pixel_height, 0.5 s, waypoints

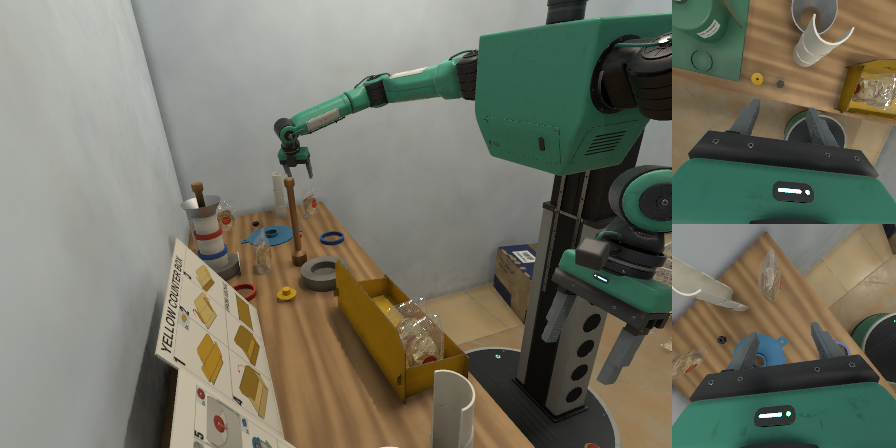R -174 394 1409, 11 91 39, 97 -1 -23, 77. L 284 364 364, -28 95 -11, -35 0 94, 69. Base. Camera 621, -3 40 92, 100 8 0

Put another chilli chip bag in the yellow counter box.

R295180181501528501500 L577351258 B500500500
